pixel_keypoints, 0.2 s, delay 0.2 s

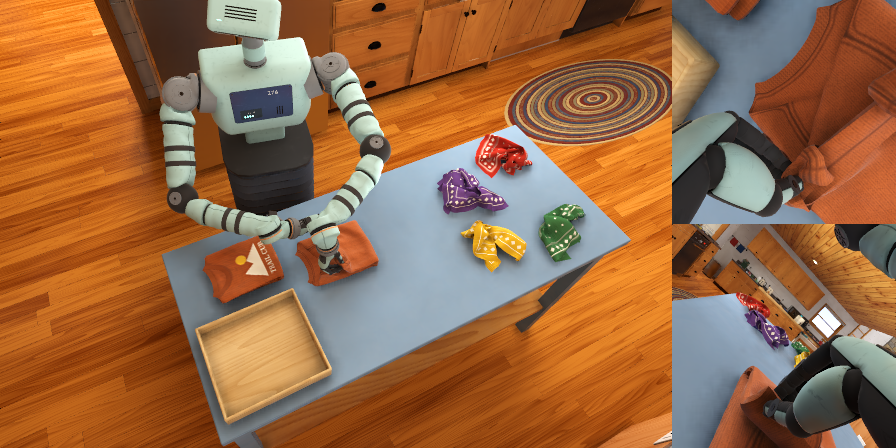R -42 14 1435, 42 32 85, 84 -49 -23, 1, tips 13 35 103, 14 49 105, 3 48 105. L 14 120 1364, 65 24 73, 61 -73 -30, 1, tips 13 -36 102, 14 -50 104, 3 -49 104. Base. Camera 2098, 3 -57 -82

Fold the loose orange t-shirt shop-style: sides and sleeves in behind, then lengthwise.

R467488500483507499487505501t502523489i503482492m500491495 L476547501504555501502560499t502481490i502516493m501506497 B500500500
